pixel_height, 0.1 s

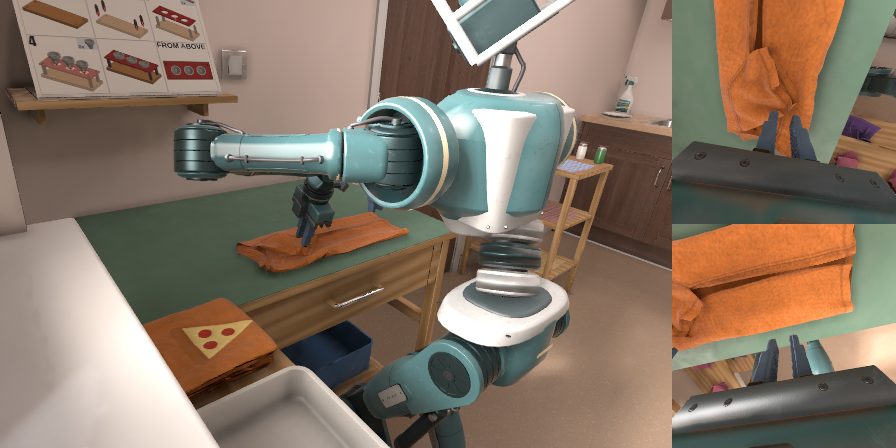R 133 403 1081, 0 100 0, 78 0 62, 17. L -48 449 961, -21 95 24, 52 32 -80, 18. Base. Camera 516, 3 39 92, 100 -7 0

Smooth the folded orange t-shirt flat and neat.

R375205113 L300227088493500494500 B500500500
